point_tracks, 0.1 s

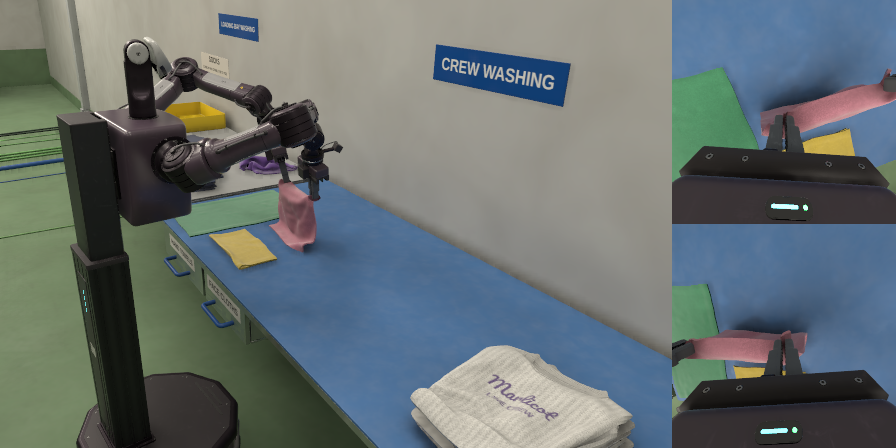R -70 -95 1812, 1 79 61, 56 50 -66, 4. L -170 -154 1946, 23 92 32, 18 28 -94, 4. Base. Camera 1629, 2 -92 -39
0: (311.8, 160.4, 1.739)
1: (311.0, 191.2, 1.820)
2: (315.0, 194.7, 1.804)
10: (275.8, 143.6, 1.907)
11: (285.4, 178.3, 1.935)
12: (284.7, 176.9, 1.957)
base: (0.000, 0.000, 0.000)

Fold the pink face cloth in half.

0: (316.5, 166.0, 1.756)
1: (316.4, 196.7, 1.836)
2: (319.8, 199.6, 1.823)
10: (280.8, 149.2, 1.925)
11: (290.3, 183.3, 1.956)
12: (289.7, 181.9, 1.975)
